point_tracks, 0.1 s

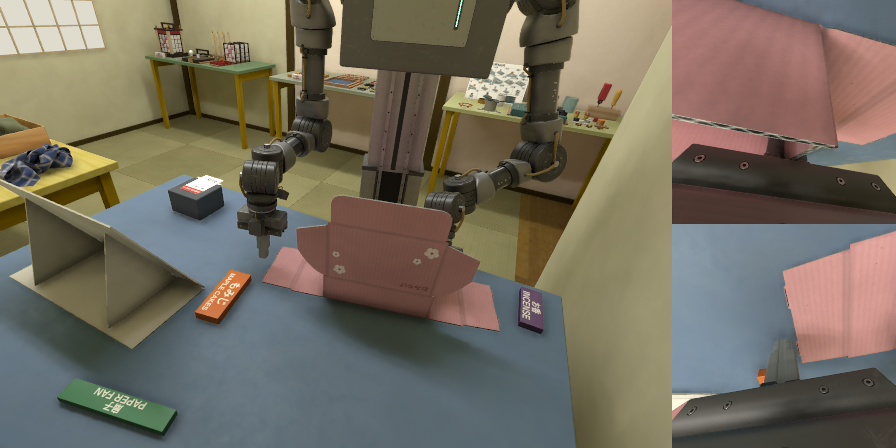R -185 73 859, -8 86 51, 97 19 -16, 0. L 220 165 797, -17 98 2, 97 17 -16, 2. Base. Camera 586, 6 -83 -55
0: (261.4, 210.4, 0.798)
1: (259.0, 250.8, 0.860)
2: (266.3, 252.4, 0.857)
10: (436.7, 242.8, 0.795)
11: (432.5, 293.5, 0.795)
12: (422.9, 291.5, 0.799)
base: (0.000, 0.000, 0.000)

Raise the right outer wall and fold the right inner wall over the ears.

0: (261.8, 210.4, 0.798)
1: (259.3, 250.8, 0.860)
2: (266.6, 252.4, 0.857)
10: (436.7, 244.6, 0.798)
11: (432.1, 295.1, 0.798)
12: (423.6, 293.4, 0.801)
